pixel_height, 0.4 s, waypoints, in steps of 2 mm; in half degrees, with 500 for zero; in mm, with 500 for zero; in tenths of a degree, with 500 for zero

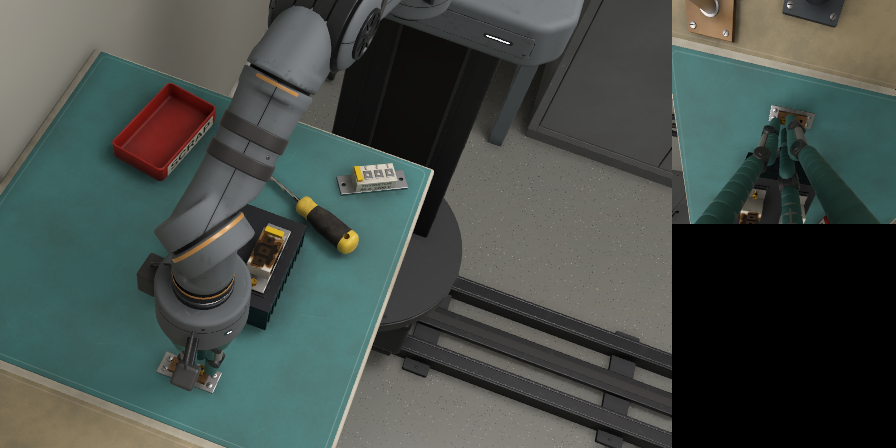R -21 1033 468, 0 100 1, -81 1 -59, 11. Base. Camera 1915, 11 83 55, 99 -14 0

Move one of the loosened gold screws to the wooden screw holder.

R200362439500500500497 B500500500
